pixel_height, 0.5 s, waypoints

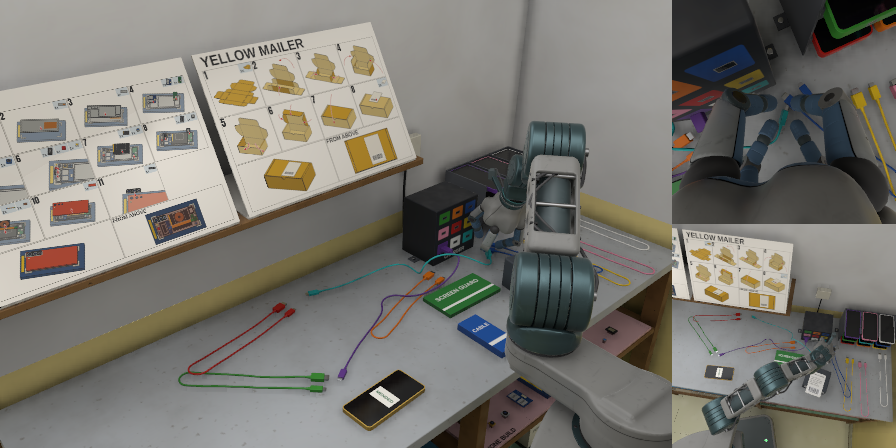R 368 801 1418, -13 88 47, 85 34 -41, 33, tips 0 -26 158, 25 0 157, 0 26 157, -26 0 157. Base. Camera 854, -1 47 88, 100 1 0

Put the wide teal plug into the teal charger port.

R486246024506497503501t500499500i500500500m500500500r500500500 B500500500
